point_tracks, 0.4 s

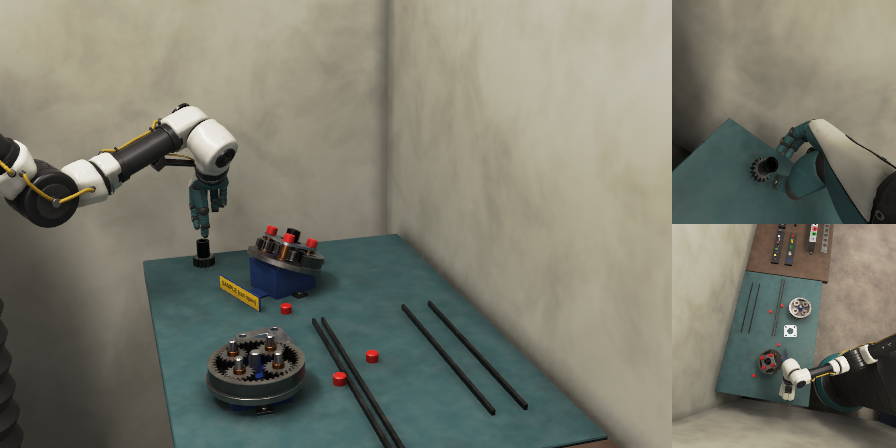R -267 5 1694, 0 93 36, -29 -35 89, 29, tips 15 25 125, 24 69 125, 6 69 126, -10 40 66, -22 39 60. Base. Camera 1491, -1 -94 -33
0: (198.4, 168.5, 1.650)
1: (203.8, 229.9, 1.672)
2: (200.2, 221.4, 1.716)
3: (0.015, 0.025, 0.125)
4: (0.024, 0.069, 0.125)
5: (0.006, 0.069, 0.126)
6: (-0.010, 0.040, 0.066)
7: (-0.022, 0.039, 0.060)
base: (0.000, 0.000, 0.000)

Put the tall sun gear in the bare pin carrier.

0: (198.1, 171.3, 1.657)
1: (203.6, 232.4, 1.679)
2: (200.0, 223.6, 1.723)
4: (0.024, 0.069, 0.126)
6: (-0.010, 0.041, 0.067)
7: (-0.021, 0.039, 0.060)
